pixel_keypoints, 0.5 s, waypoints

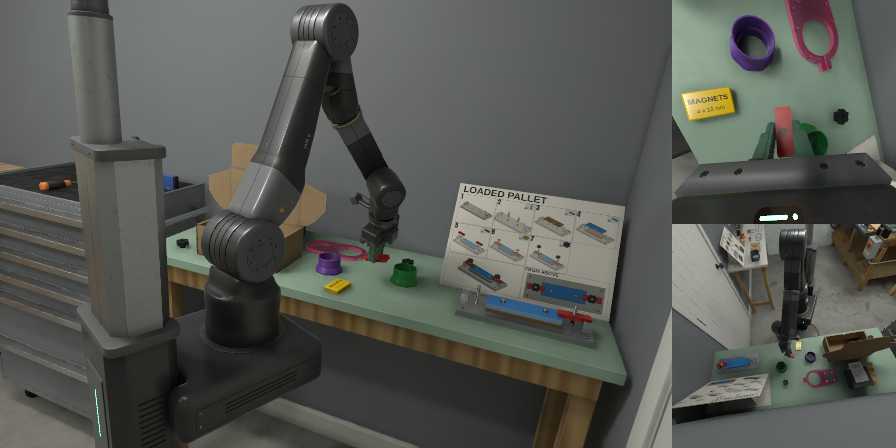R 108 82 1207, -5 73 68, 61 -52 60, 23. Base. Camera 1382, 7 -95 -30

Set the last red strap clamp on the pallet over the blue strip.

R564484473566546463561535464 B500500500
